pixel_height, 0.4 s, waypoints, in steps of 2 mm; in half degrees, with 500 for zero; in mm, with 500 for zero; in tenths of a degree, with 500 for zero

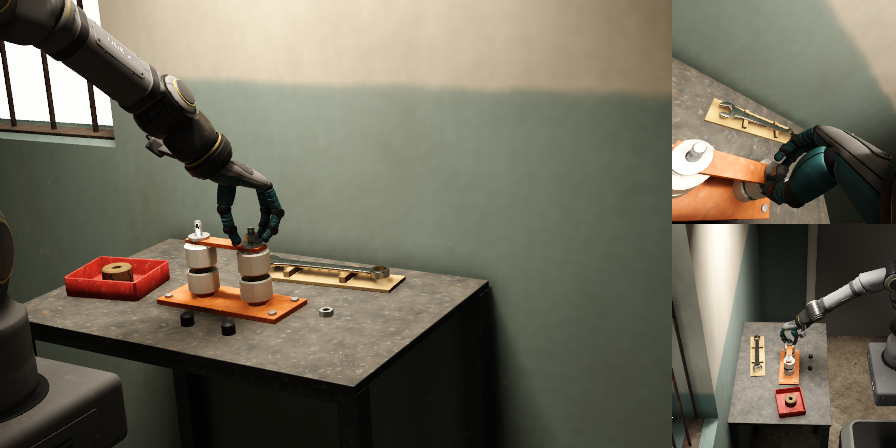R -141 414 1374, -1 100 -1, 88 1 47, 26, tips 13 20 104, 20 59 105, 6 59 105. Base. Camera 1319, -2 28 96, 100 6 0

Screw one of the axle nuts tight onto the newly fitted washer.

R250233453501435500501t500500500i500500500m500500500
